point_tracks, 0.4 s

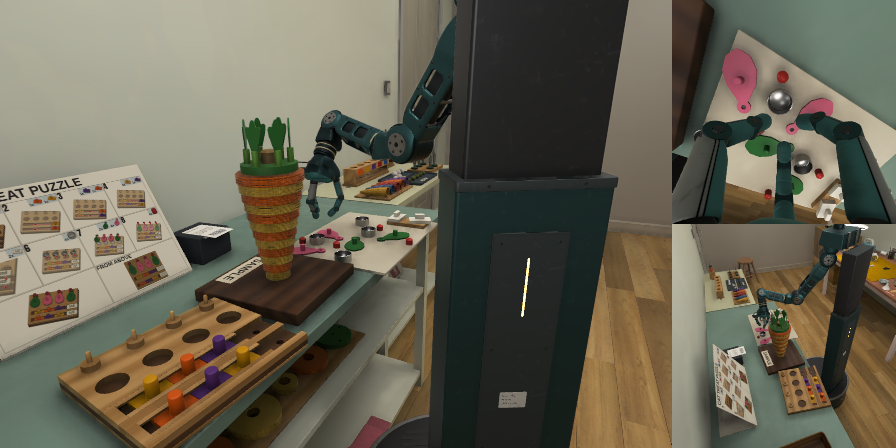R -42 -37 1179, -3 93 35, 49 -30 82, 35, tips 0 -26 152, 22 13 152, -23 13 153. Base. Camera 1185, -3 -95 -30
0: (320.9, 168.4, 1.136)
1: (315.0, 212.7, 1.156)
2: (325.0, 207.4, 1.201)
3: (0.000, -0.026, 0.152)
4: (0.022, 0.013, 0.152)
5: (-0.023, 0.013, 0.153)
base: (0.000, 0.000, 0.000)

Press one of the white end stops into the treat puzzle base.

0: (324.2, 162.7, 1.226)
1: (321.9, 203.7, 1.255)
2: (321.9, 196.5, 1.304)
3: (0.000, -0.025, 0.152)
5: (-0.022, 0.013, 0.153)
